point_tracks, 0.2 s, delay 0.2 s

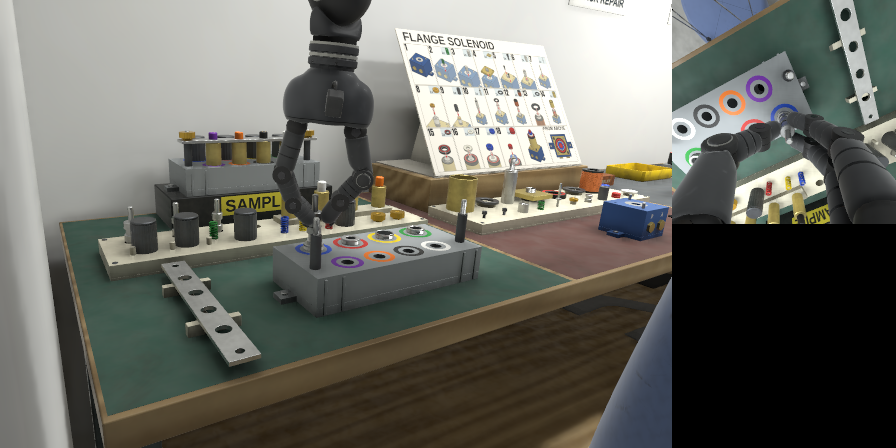R -23 -21 635, -10 95 30, -99 -9 -6, 7, tips 0 -15 176, 15 13 178, -15 16 178. Base. Camera 268, 4 -96 -28
0: (326.6, 115.0, 0.599)
1: (327.6, 208.3, 0.636)
2: (307.6, 206.4, 0.635)
3: (0.000, -0.015, 0.176)
4: (0.015, 0.013, 0.178)
5: (-0.015, 0.016, 0.178)
base: (0.000, 0.000, 0.000)

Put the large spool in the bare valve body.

0: (326.3, 121.8, 0.602)
1: (324.8, 214.1, 0.639)
2: (309.8, 212.7, 0.637)
3: (0.000, -0.006, 0.172)
4: (0.015, 0.007, 0.176)
5: (-0.015, 0.006, 0.175)
